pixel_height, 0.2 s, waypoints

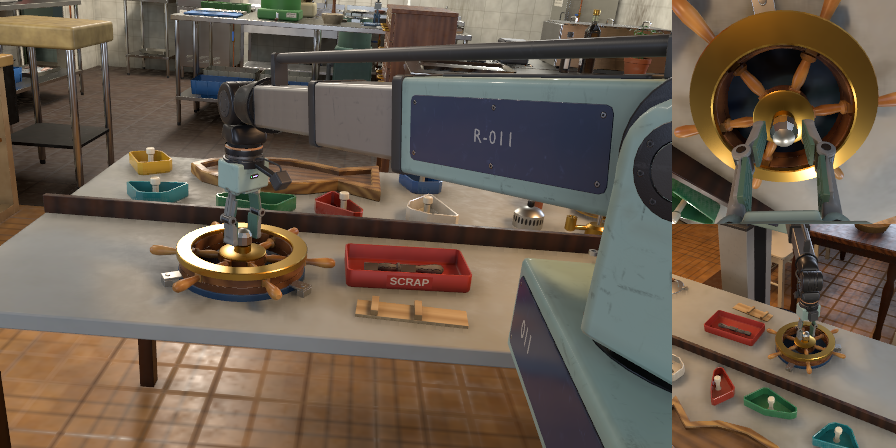R -136 424 1040, 0 100 0, -64 0 -77, 41. Base. Camera 500, 2 36 93, 100 -7 0

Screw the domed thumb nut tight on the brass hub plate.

R242233075500451500500 B500500500
